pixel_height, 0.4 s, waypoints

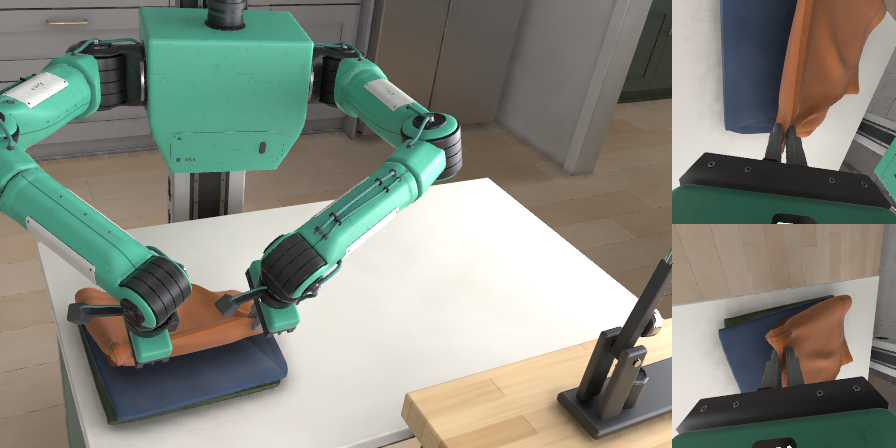R -210 783 851, -23 87 44, -40 -49 77, 8. L -36 783 941, -23 87 44, -39 -49 78, 7. Base. Camera 885, 6 53 85, 99 -12 0

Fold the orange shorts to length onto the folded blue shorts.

R140365080509500505498 L260337079510500505499 B500500500
